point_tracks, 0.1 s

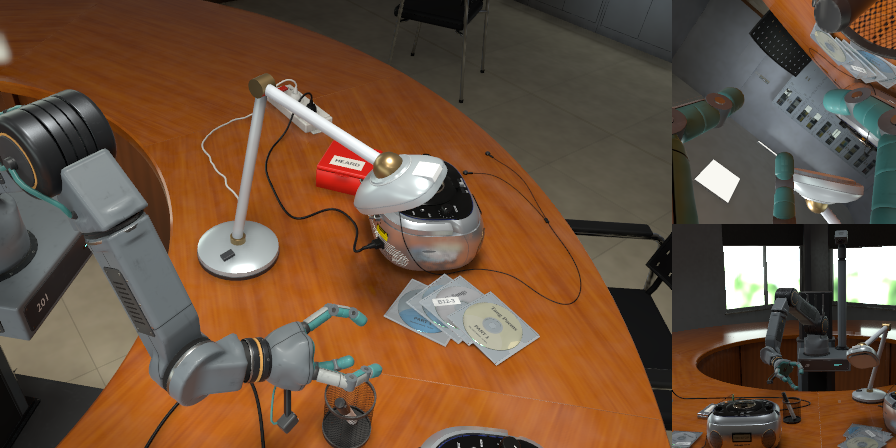R 33 188 870, 88 3 47, -41 -44 80, 71, tips 0 -44 147, 37 22 146, -37 22 146. Camera 1663, 6 -77 -63
0: (282.8, 356.4, 0.814)
1: (371.5, 369.5, 0.834)
2: (344.4, 331.7, 0.907)
3: (0.000, -0.044, 0.147)
4: (0.037, 0.022, 0.146)
5: (-0.037, 0.022, 0.146)

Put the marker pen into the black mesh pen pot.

0: (263.0, 335.6, 0.772)
1: (357.3, 350.4, 0.791)
2: (329.4, 311.6, 0.865)
3: (0.000, -0.045, 0.146)
4: (0.038, 0.022, 0.147)
5: (-0.039, 0.022, 0.147)
